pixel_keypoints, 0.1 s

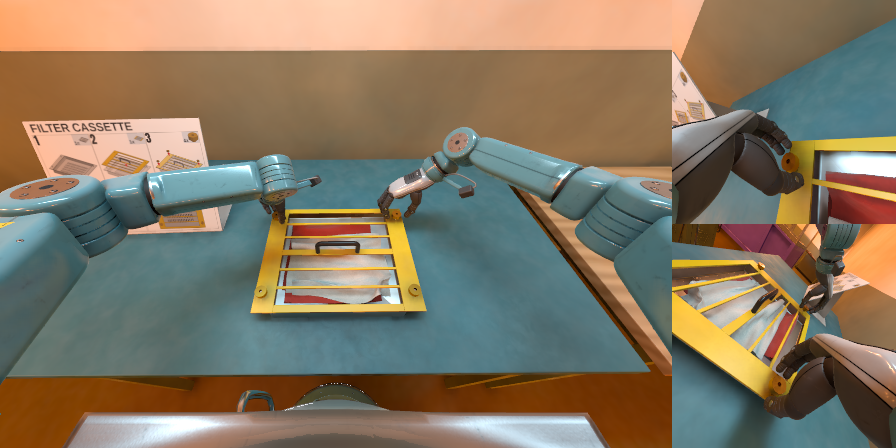R 170 -30 624, 0 65 76, -100 -4 3, 38, tips 15 20 124, 24 73 125, 7 74 125. L -166 -28 624, 0 64 77, 66 58 -49, 38, tips 15 -20 125, 24 -73 125, 7 -73 125. Base. Head 0 50. Camera 520, 0 -64 -77

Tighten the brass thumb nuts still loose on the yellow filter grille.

R570431499567480507551485492t500500500i500500500m500500500 L429433499448492504431477495t500501500i500500500m500500500 E499500
